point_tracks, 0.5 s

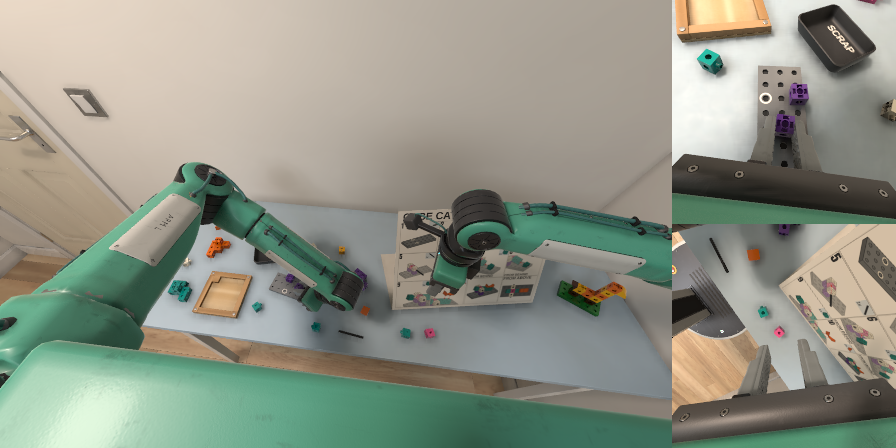R 214 127 524, 0 64 77, 44 -69 57, 32. L -106 192 726, -61 18 77, 50 -66 55, 19. Base. Head 6 50. Camera 1488, 0 -64 -77
0: (455.3, 251.2, 0.431)
1: (431.3, 291.8, 0.509)
2: (436.2, 271.9, 0.538)
10: (322.6, 288.2, 0.633)
11: (303.4, 281.9, 0.737)
12: (295.8, 292.4, 0.715)
base: (0.000, 0.000, 0.000)
head: (0.110, 0.873)

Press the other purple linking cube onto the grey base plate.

0: (454.9, 251.0, 0.431)
1: (431.1, 291.6, 0.509)
2: (436.0, 271.7, 0.539)
10: (320.4, 292.5, 0.629)
11: (301.4, 285.2, 0.731)
12: (297.5, 290.9, 0.722)
